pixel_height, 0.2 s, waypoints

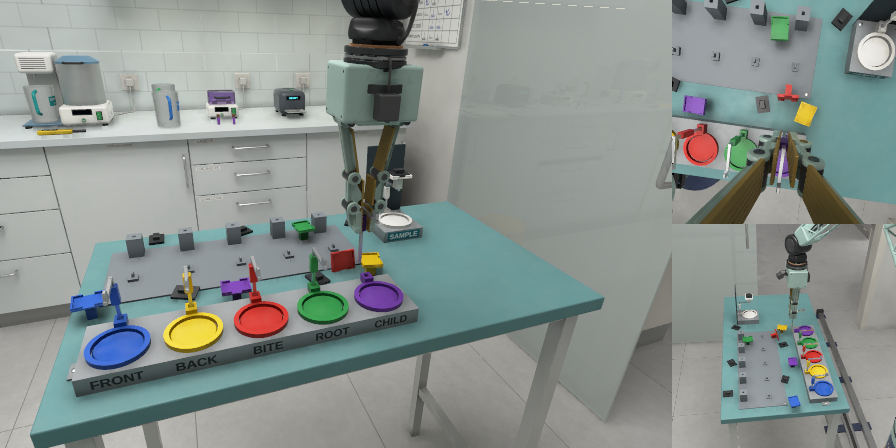R 50 273 642, -2 100 2, 94 2 34, 11. Base. Camera 411, 1 41 91, 100 -2 0

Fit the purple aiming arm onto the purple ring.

R364217136499500499497 B500500500
